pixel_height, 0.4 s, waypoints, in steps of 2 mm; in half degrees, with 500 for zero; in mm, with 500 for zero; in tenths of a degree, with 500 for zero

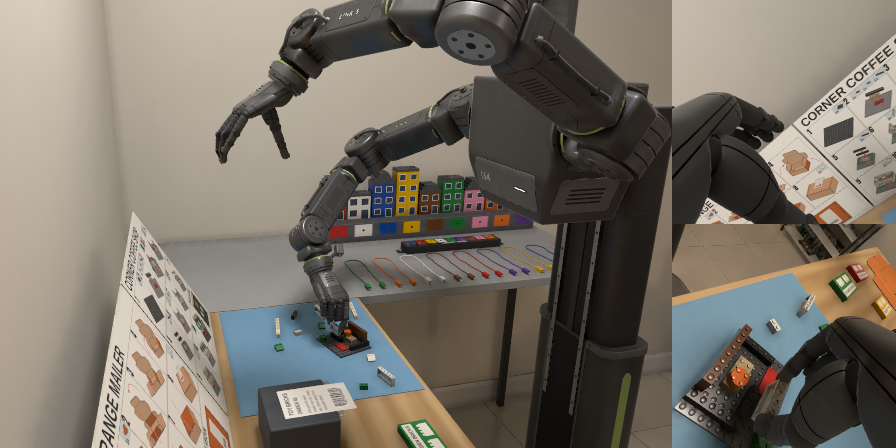R 7 566 1140, -1 100 0, 55 0 -84, 16, tips 13 19 104, 13 59 105, 5 37 53, -8 34 48, -18 34 44. L -128 162 921, 0 100 0, 96 0 27, 81, tips 13 10 103, 18 -89 104, 3 -90 105, -11 -90 102, -24 -88 86. Base. Camera 1412, 0 29 96, 100 -1 0

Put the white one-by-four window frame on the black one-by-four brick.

R337324421500499499485t501509498i501491498m500501499r499502498l500500500 L252154625500500500500 B500500500
